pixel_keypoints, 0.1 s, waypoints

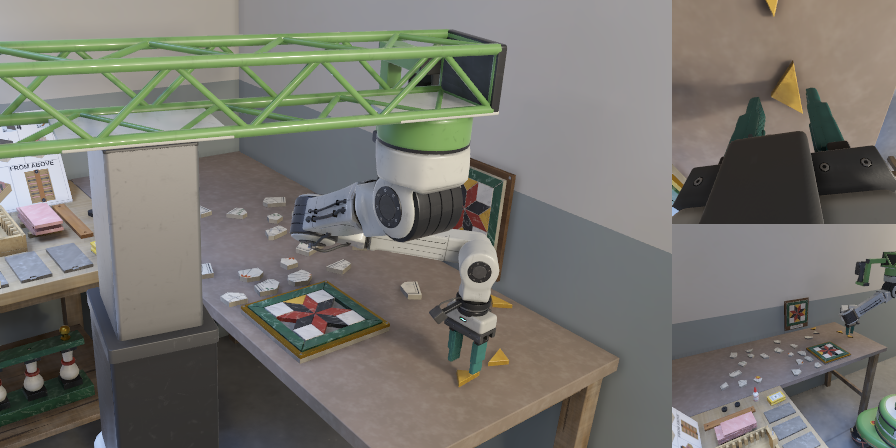R 267 283 1532, -5 92 40, 64 33 -69, 47. Base. Camera 897, 5 -92 -40

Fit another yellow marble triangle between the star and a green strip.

R633636504614700503638721504 B500500500
